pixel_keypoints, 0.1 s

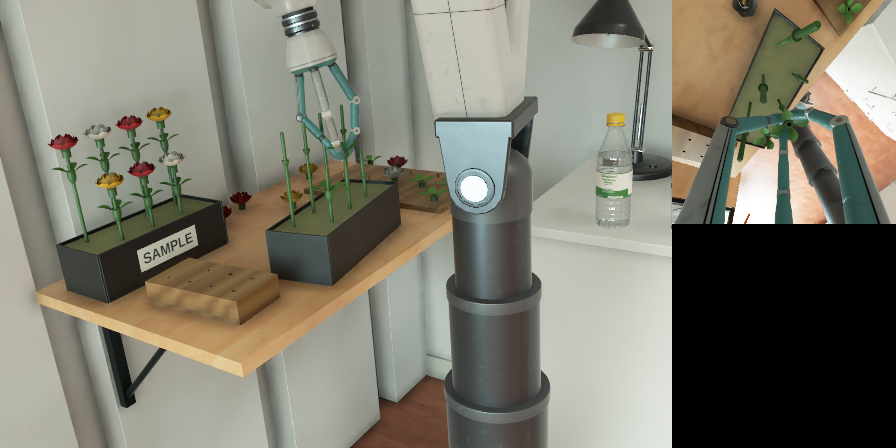R 7 -122 1234, 29 92 25, 83 -12 -54, 8, tips 0 -5 199, 12 5 200, -12 6 199. Base. Camera 498, -10 -93 -35

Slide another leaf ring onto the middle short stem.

R482294502498398500508396504t500501500i494499498m507499498 B500500500
